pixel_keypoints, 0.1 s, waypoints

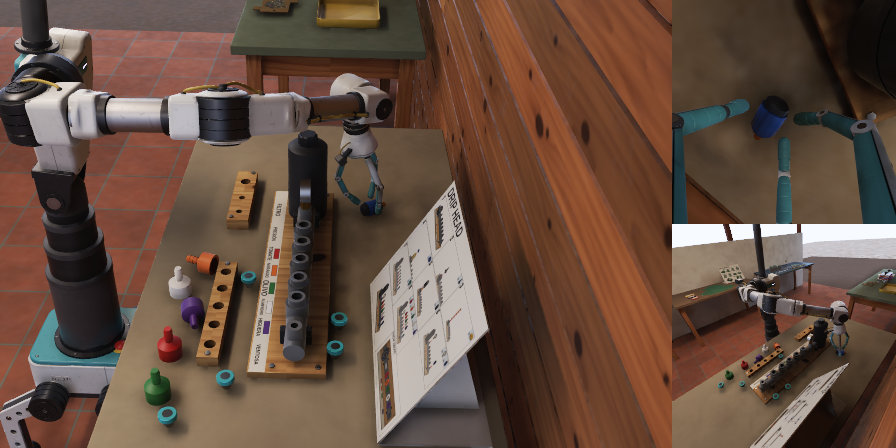R 73 -59 1846, 13 76 63, -49 -50 71, 50, tips 0 -53 200, 17 10 200, -17 10 200. Base. Camera 1024, 2 -83 -56

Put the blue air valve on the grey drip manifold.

R524406503535476505523458502t500500500i500500500m500500500 B500500500
